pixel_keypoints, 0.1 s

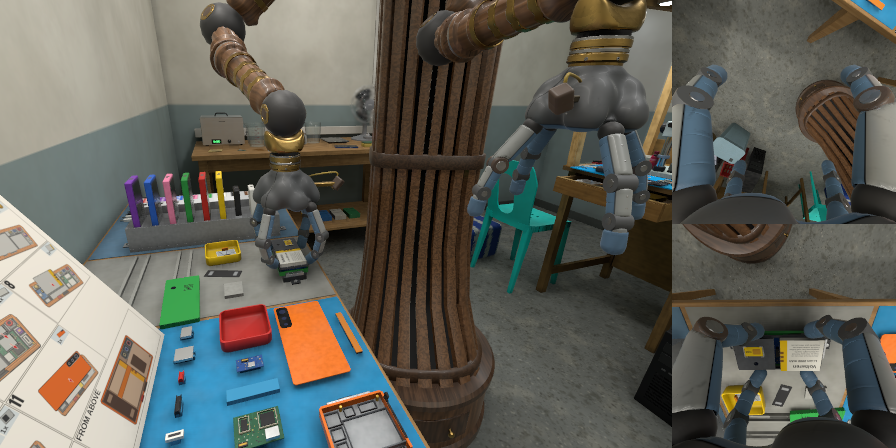R -103 58 720, -2 93 38, -45 33 -83, 83, tips 0 -51 179, 52 -1 178, -1 52 178, -53 0 179. L 309 -24 469, -2 93 38, -100 -2 1, 195, tips 0 110 179, 110 0 179, 0 -110 179, -110 0 179. Base. Camera 362, 2 -93 -37

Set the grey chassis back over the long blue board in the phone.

R450460501463528492440552510t500510497i488505497m506488497r514492496 L741341500 B500500500
